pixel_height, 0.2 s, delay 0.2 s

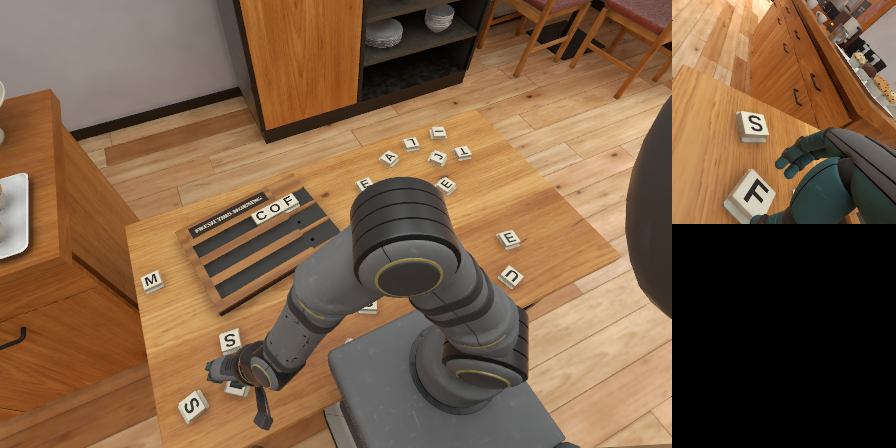R -188 744 134, 0 100 0, -98 0 19, 47, tips 13 9 104, 20 69 105, 5 69 105. Base. Camera 794, 0 84 55, 100 0 0

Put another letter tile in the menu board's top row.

R234379041500500500499t500500500i500500500m500500500 B500500500
